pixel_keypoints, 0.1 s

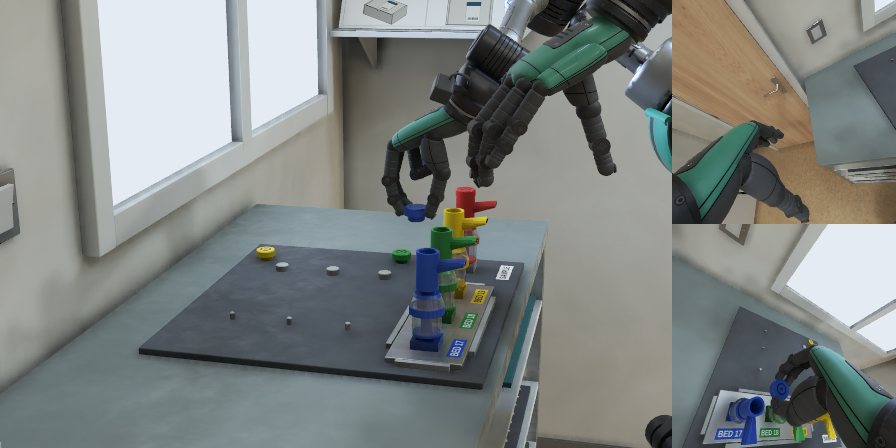R 103 -23 1335, 1 96 28, -80 -16 57, 23, tips 16 27 124, 24 65 126, 6 65 125, -10 41 57, -21 42 51. L 188 -53 948, 2 96 28, 99 -5 10, 96, tips 15 12 123, 21 -106 124, 4 -106 125, -13 -107 122, -28 -104 102. Base. Camera 553, -2 -96 -28

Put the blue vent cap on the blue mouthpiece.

R592346487600488491580483482t502529490i498486496m500486494r499501499l501499501 L708213500 B500500500
